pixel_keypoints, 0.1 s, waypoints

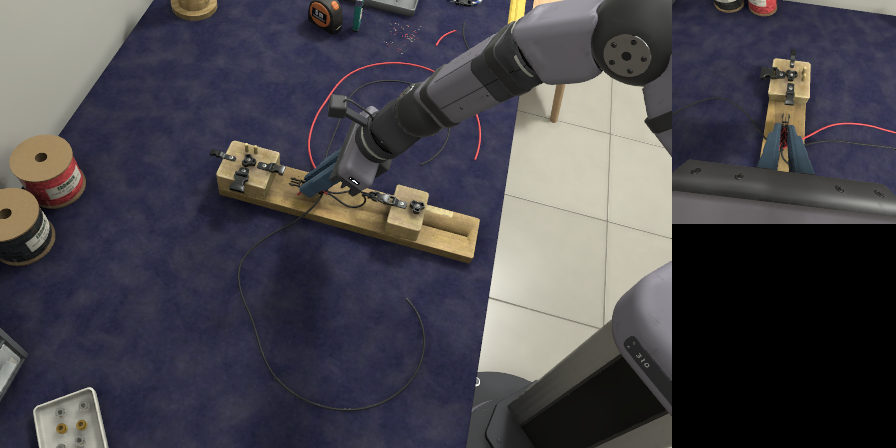R -41 -66 986, -57 31 77, 29 -79 53, 13. Camera 853, 7 -52 -85

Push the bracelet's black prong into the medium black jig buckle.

R523395501473442500477428493
